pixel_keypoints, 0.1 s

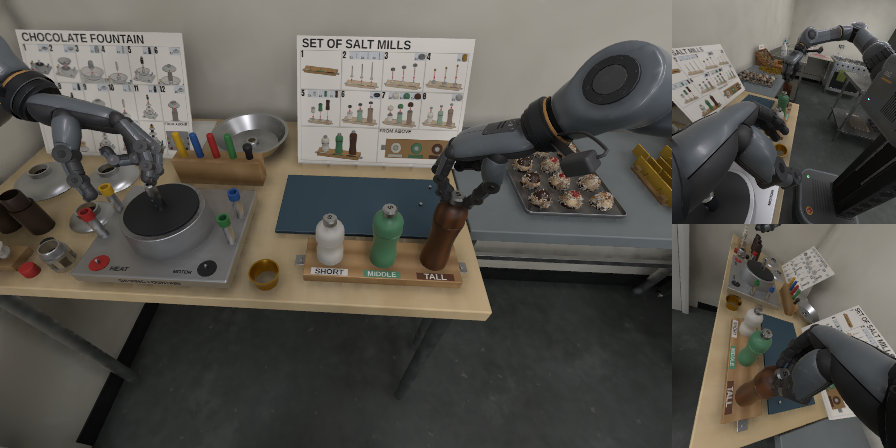R 189 -44 490, -1 66 75, -81 -44 38, 17, tips 17 30 123, 25 63 125, 6 64 124, -14 43 56. L -293 -57 428, 32 94 10, -90 33 -28, 56, tips 16 -10 124, 27 -83 125, 6 -83 124, -13 -40 67. Base. Head 0 49. Camera 1396, 0 -66 -75

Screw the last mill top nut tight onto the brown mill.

R647356507632466504606449507t500499500i500501500m500502500r500500500 L249305500254447502311424499t500501500i500500500m500500500r500500500 B500500500
